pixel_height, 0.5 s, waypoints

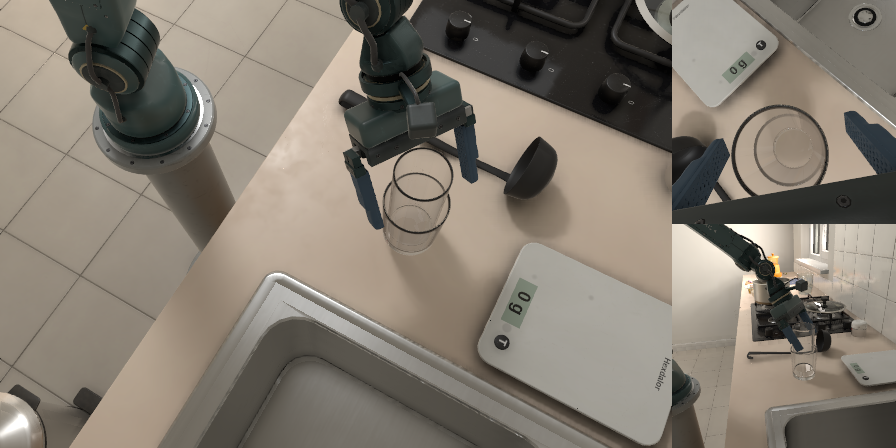R 83 577 276, 25 84 -48, -89 0 -46, 110. Camera 705, -2 92 38, 100 2 0

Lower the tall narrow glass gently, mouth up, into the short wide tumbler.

R418138208500500500500
